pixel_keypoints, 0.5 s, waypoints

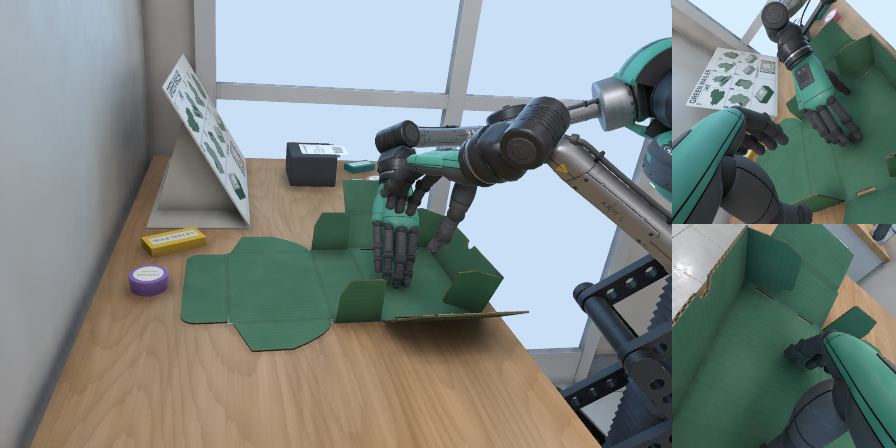R 108 69 946, -9 92 38, 2 38 -92, 96, tips 15 -11 122, 21 105 125, 4 107 125, -12 107 121, -28 104 103. L 115 1 740, -35 80 49, 32 60 -74, 69, tips 15 -6 124, 21 -88 125, 4 -91 125, -12 -92 122, -28 -96 107. Base. Camera 454, 8 -91 -41

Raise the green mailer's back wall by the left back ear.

R570481504557551507566601510t497505501i500501499m501505501r500500500l500501500 L576407531541538517530510492t500484500i500516500m500519500r500520500l500520503 B500500500
